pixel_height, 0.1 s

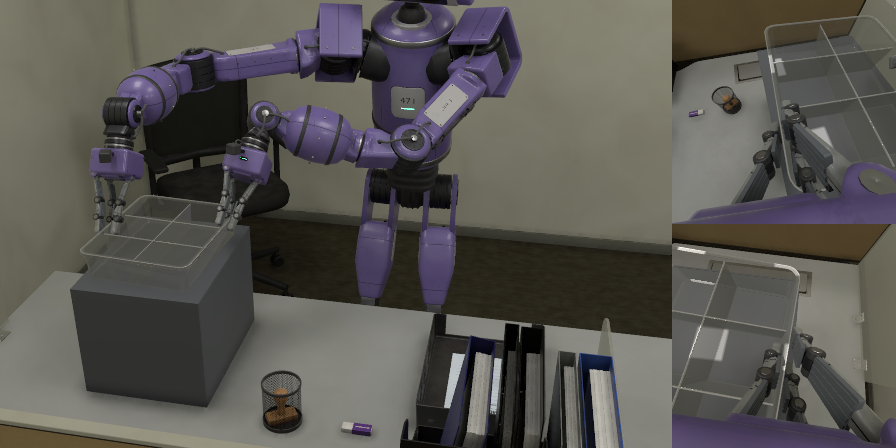R -489 849 1672, -8 85 -51, -96 8 28, 8. L -238 850 1695, -29 74 -61, -95 -15 28, 7. Camera 1168, 0 45 89, 100 0 0

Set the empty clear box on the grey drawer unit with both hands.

R110225319501500502530 L227220318500500501531
